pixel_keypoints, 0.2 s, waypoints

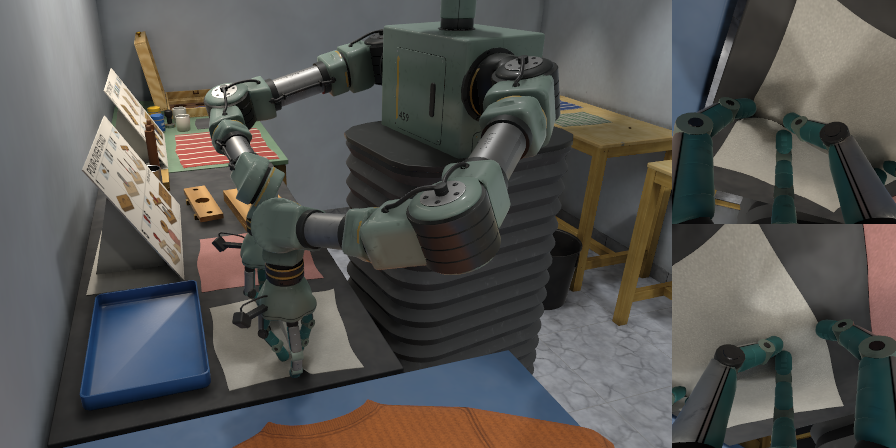R -129 149 1088, 2 92 40, 68 -31 67, 27, tips 0 -10 147, 39 22 146, -10 5 147. L -78 216 942, 0 90 44, -98 -9 20, 26, tips 0 8 147, 35 -20 147, -13 -8 147. Base. Camera 607, -1 -91 -42

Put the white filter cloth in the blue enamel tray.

R429531501425621503442609500t500499500i499500500m505498500 L450603501442691500466695501t500500499i501500500m505503500 B500500500
